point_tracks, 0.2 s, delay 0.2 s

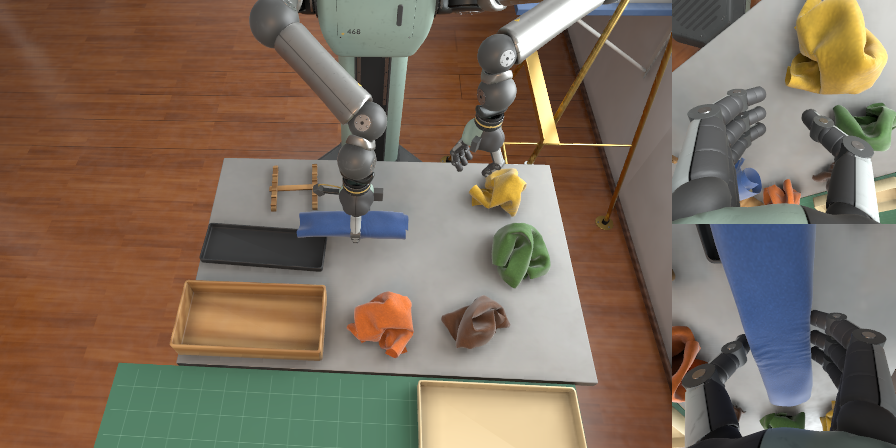R 49 -7 1181, 4 51 86, 7 -86 51, 61, tips 0 -44 145, 23 33 147, 0 34 146, -23 36 146. L 341 -143 1216, 5 55 84, 79 49 -36, 39, tips 0 29 145, 23 -28 147, 0 -28 147, -23 -28 147. Base. Camera 1870, -4 -54 -84
0: (355.7, 191.7, 1.078)
1: (354.8, 235.1, 1.160)
2: (356.5, 205.9, 1.202)
3: (0.000, -0.044, 0.145)
4: (0.023, 0.033, 0.147)
5: (0.000, 0.034, 0.146)
6: (-0.023, 0.036, 0.146)
10: (484.3, 130.0, 1.116)
11: (485.2, 170.0, 1.205)
12: (463.6, 159.2, 1.227)
13: (0.000, 0.029, 0.145)
14: (0.023, -0.028, 0.147)
15: (0.000, -0.028, 0.147)
16: (-0.023, -0.028, 0.147)
base: (0.000, 0.000, 0.000)

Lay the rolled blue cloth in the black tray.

0: (334.3, 199.5, 1.067)
1: (335.0, 240.0, 1.153)
2: (337.0, 215.7, 1.186)
3: (0.000, -0.017, 0.140)
4: (0.023, 0.019, 0.144)
5: (0.000, 0.020, 0.144)
6: (-0.023, 0.020, 0.144)
10: (484.3, 130.0, 1.116)
11: (485.2, 169.9, 1.205)
12: (463.6, 159.2, 1.227)
14: (0.023, -0.028, 0.146)
